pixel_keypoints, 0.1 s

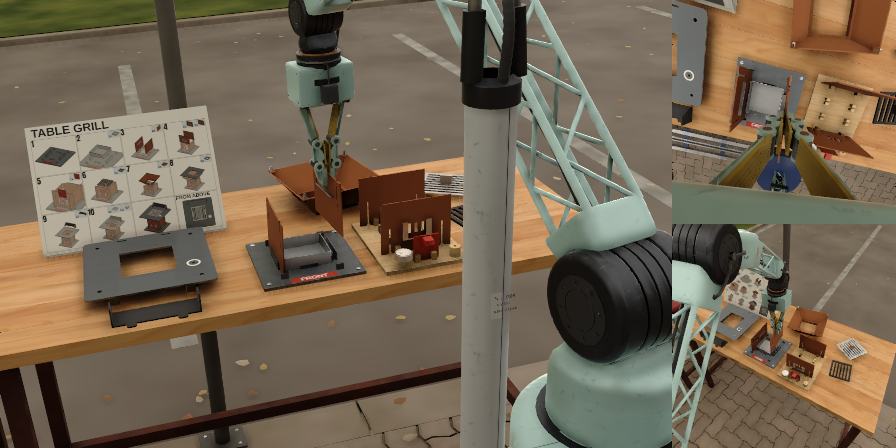R -21 -106 1810, 6 91 42, 93 -20 31, 2. Camera 852, -5 -90 -42

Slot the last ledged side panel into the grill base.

R486360505485441506492439504
